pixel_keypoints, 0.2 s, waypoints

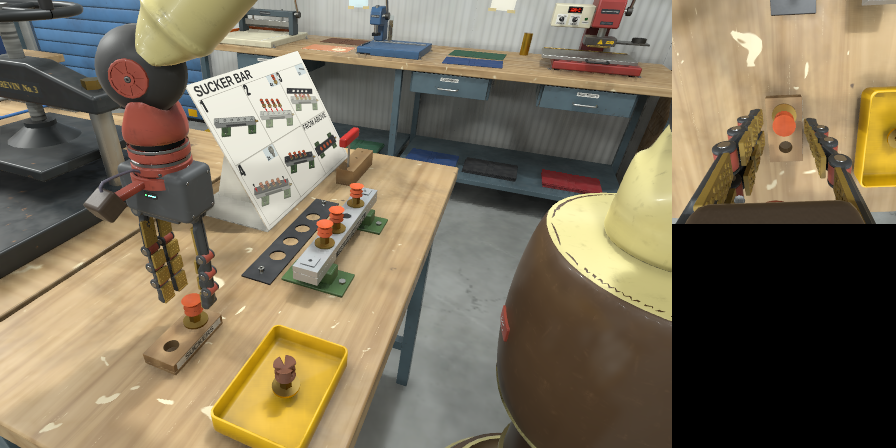R -196 84 551, -3 85 53, 92 22 -31, 46. Camera 445, 2 -85 -53

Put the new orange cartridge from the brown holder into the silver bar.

R341501526337603522375622523
